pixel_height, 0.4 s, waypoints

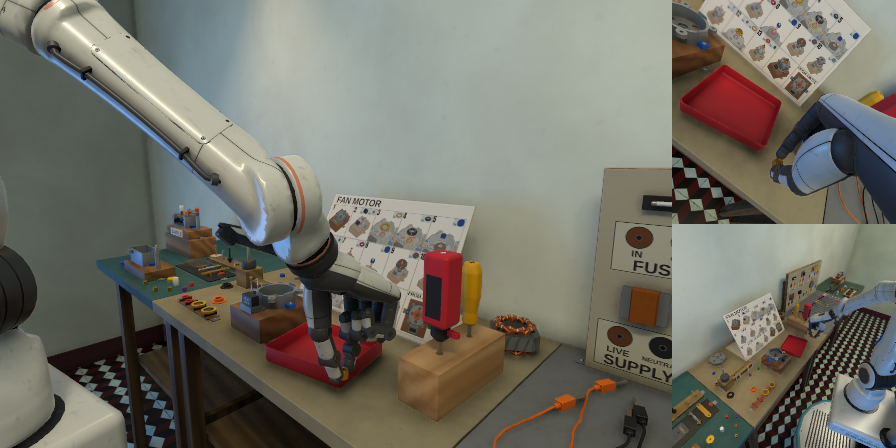R 6 300 539, 1 100 1, 63 -2 78, 2, tips 20 50 177, 22 82 179, 9 63 94, -15 59 84, -31 58 76. Base. Camera 366, 0 17 99, 100 1 0

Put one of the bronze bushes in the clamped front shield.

R303304102501548500498t501507498i501494498m500500500r500500500l501500500 B500500500
